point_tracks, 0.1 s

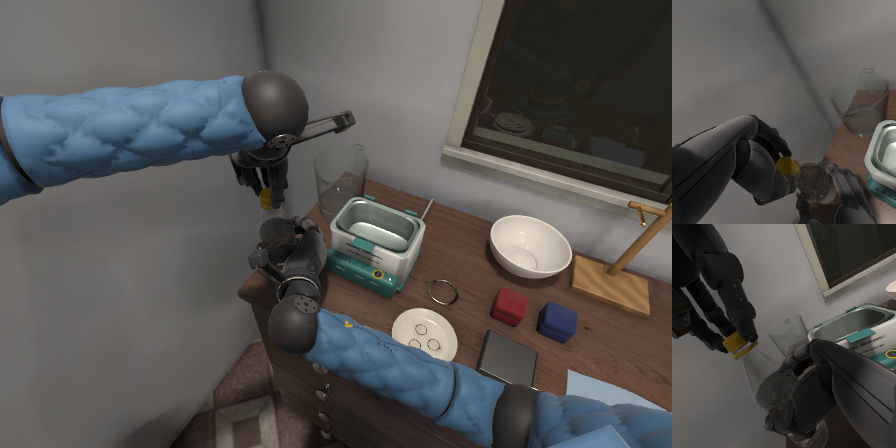R -102 23 624, -64 -20 75, 72 -50 48, 55, tips 16 10 124, 27 81 125, 6 83 124, -15 79 121. L -105 -49 548, 0 69 72, 54 61 -59, 24, tips 16 -28 123, 25 -68 124, 6 -68 124, -13 -42 57. Camera 1360, 0 -69 -72
0: (318.5, 253.0, 0.534)
1: (261.8, 246.6, 0.606)
2: (295.0, 225.2, 0.642)
3: (0.016, 0.010, 0.124)
4: (0.027, 0.081, 0.125)
5: (0.006, 0.083, 0.124)
6: (-0.015, 0.079, 0.121)
10: (257.0, 124.6, 0.461)
11: (275.4, 200.1, 0.535)
12: (263.8, 184.9, 0.560)
13: (0.016, -0.028, 0.123)
14: (0.025, -0.068, 0.124)
15: (0.006, -0.068, 0.124)
16: (-0.013, -0.042, 0.057)

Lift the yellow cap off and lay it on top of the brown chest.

0: (318.5, 252.9, 0.535)
1: (265.2, 244.3, 0.610)
2: (291.9, 227.1, 0.639)
3: (0.021, 0.060, 0.107)
4: (0.025, 0.052, 0.118)
5: (0.006, 0.067, 0.121)
6: (-0.015, 0.073, 0.120)
10: (258.7, 123.7, 0.462)
11: (277.2, 195.1, 0.542)
12: (264.4, 188.0, 0.554)
13: (0.018, -0.041, 0.119)
14: (0.025, -0.059, 0.122)
15: (0.006, -0.062, 0.122)
16: (-0.013, -0.041, 0.057)
